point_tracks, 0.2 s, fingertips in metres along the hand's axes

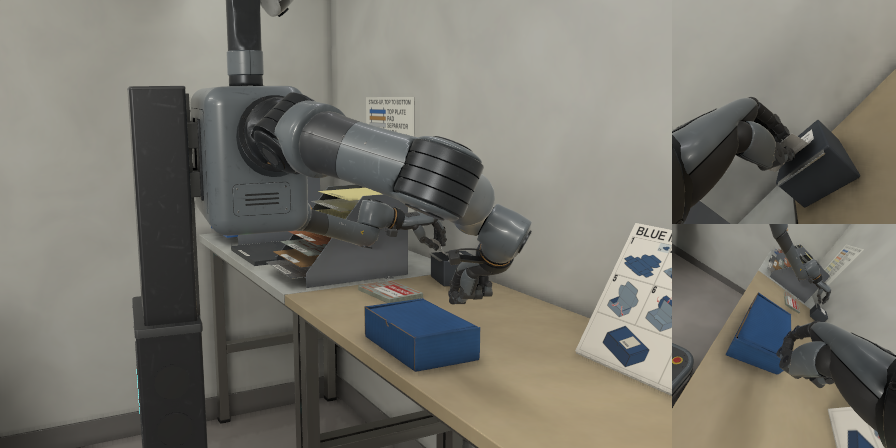R 253 167 1359, 0 95 31, -16 -30 94, 0, tips 35 77 94, 30 110 121, 6 40 65, -13 38 59. L 293 56 2060, 54 74 40, -80 60 -4, 1, tips 17 -37 124, 24 -57 124, 6 -52 125, -13 -52 121. Base. Camera 1344, -2 -98 -18
0: (472.2, 251.5, 1.322)
1: (470.4, 313.2, 1.349)
2: (466.9, 308.8, 1.368)
3 thumb: (0.035, 0.077, 0.094)
4 index: (0.030, 0.110, 0.121)
5 middle: (0.006, 0.040, 0.065)
6 ring: (-0.013, 0.038, 0.059)
10: (416.4, 211.1, 2.011)
11: (433.9, 244.6, 2.059)
12: (439.8, 240.1, 2.060)
13 thumb: (0.017, -0.037, 0.124)
14 index: (0.024, -0.057, 0.124)
15 middle: (0.006, -0.052, 0.125)
16 ring: (-0.013, -0.052, 0.121)
base: (0.000, 0.000, 0.000)

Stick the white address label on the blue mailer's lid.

0: (472.1, 251.5, 1.322)
1: (470.3, 313.2, 1.349)
2: (466.8, 308.8, 1.368)
5 middle: (0.006, 0.040, 0.066)
10: (419.7, 201.6, 2.007)
11: (437.3, 235.3, 2.055)
12: (442.9, 231.0, 2.056)
13 thumb: (0.018, -0.047, 0.121)
14 index: (0.024, -0.053, 0.123)
15 middle: (0.006, -0.048, 0.123)
16 ring: (-0.013, -0.049, 0.121)
